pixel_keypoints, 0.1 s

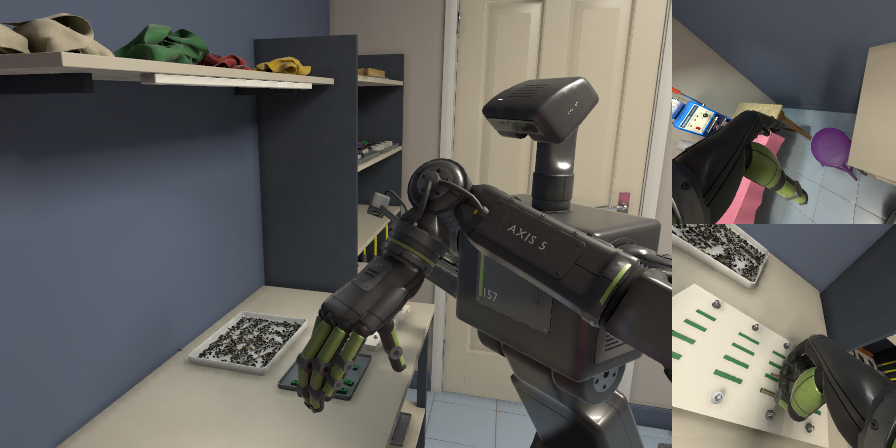R 124 270 1552, 0 97 24, -84 -13 52, 0, tips 17 36 105, 20 50 107, 7 44 66, -10 41 59, -21 40 54. L 21 168 569, 1 97 24, 88 -12 46, 96, tips 15 12 123, 21 -106 124, 4 -106 125, -13 -107 122, -28 -104 102. Base. Camera 662, -1 -97 -24

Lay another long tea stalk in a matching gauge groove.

R542570506545627506539625506t500502499i500497498m500500500r500500500l500500500 L517571500 B500500500
